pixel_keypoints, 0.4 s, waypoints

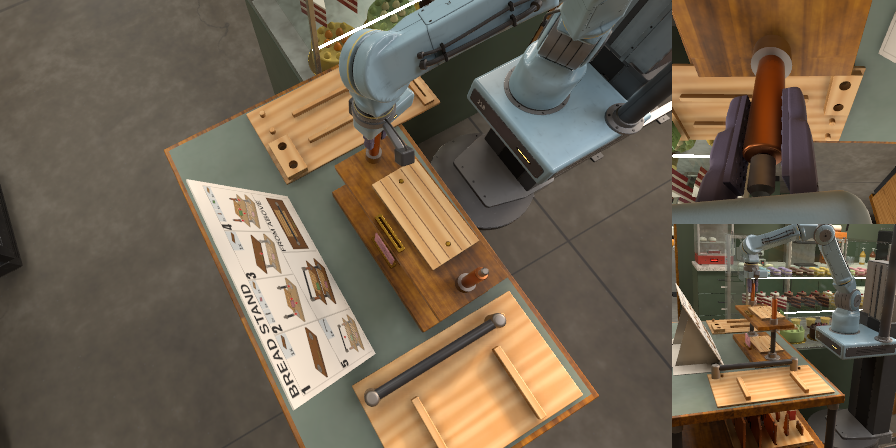R 65 -152 686, 5 32 95, -73 66 -18, 20. Base. Camera 853, -5 -32 -95

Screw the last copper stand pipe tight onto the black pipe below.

R535307505538370498527369511 B500500500
